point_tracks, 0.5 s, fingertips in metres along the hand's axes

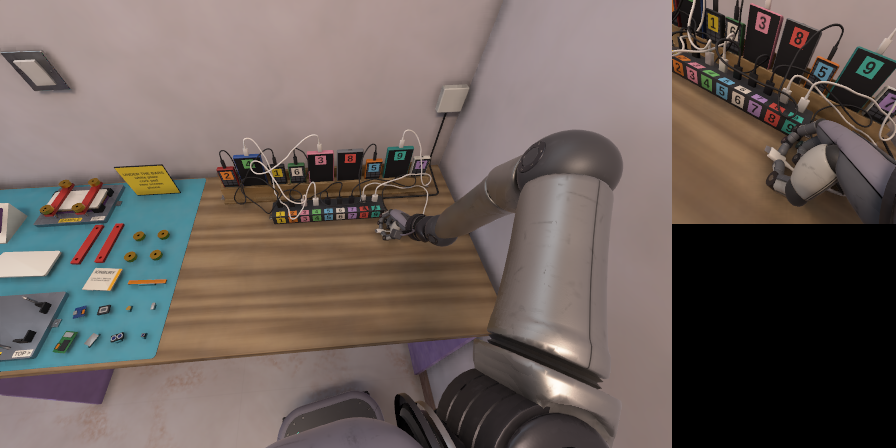R 126 22 764, -48 52 71, -8 -83 56, 1, tips 15 29 90, 18 48 92, 5 36 58, -8 34 51. Base. Head -15 53. Camera 1485, 0 -60 -80
0: (408.9, 206.9, 0.680)
1: (380.7, 234.1, 0.759)
2: (379.4, 227.9, 0.770)
3 thumb: (0.015, 0.029, 0.090)
4 index: (0.018, 0.048, 0.092)
5 middle: (0.005, 0.036, 0.058)
6 ring: (-0.008, 0.034, 0.051)
base: (0.000, 0.000, 0.000)
head: (-0.259, 0.929)

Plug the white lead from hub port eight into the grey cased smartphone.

0: (410.3, 202.8, 0.667)
1: (381.5, 230.9, 0.746)
2: (380.2, 224.6, 0.757)
3 thumb: (0.016, 0.037, 0.086)
4 index: (0.018, 0.038, 0.086)
5 middle: (0.005, 0.036, 0.054)
6 ring: (-0.008, 0.035, 0.048)
